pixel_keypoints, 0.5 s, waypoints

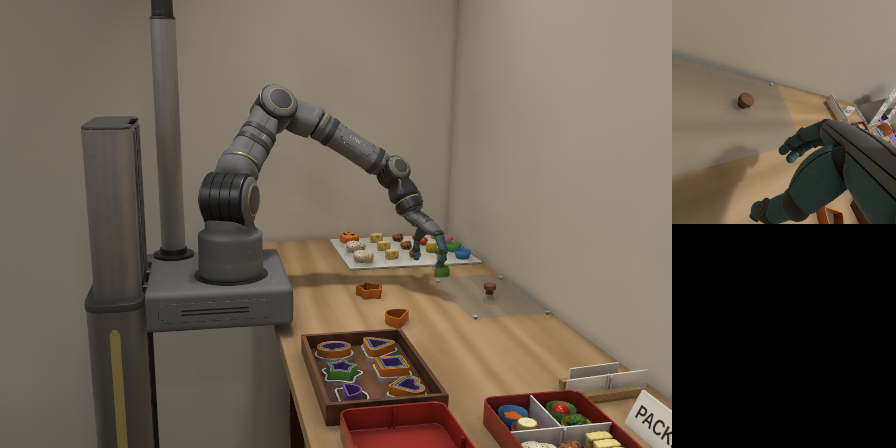R 212 80 1610, -1 97 23, 68 18 -71, 56, tips 12 5 105, 18 73 105, 4 73 105. Base. Camera 547, 1 -97 -24

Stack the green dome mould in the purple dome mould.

R608467590592534579619539599t500500500i500500500m500500500 B500500500
